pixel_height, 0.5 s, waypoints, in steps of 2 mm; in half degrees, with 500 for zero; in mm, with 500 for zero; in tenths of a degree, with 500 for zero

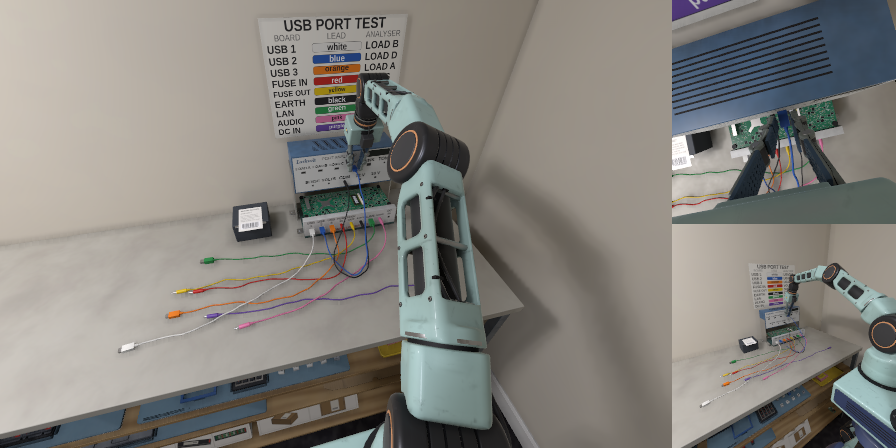R 63 479 824, -9 94 33, 97 0 24, 23. Base. Camera 1555, 0 67 74, 100 0 0

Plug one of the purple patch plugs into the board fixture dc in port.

R367169544499530500527 B500500500
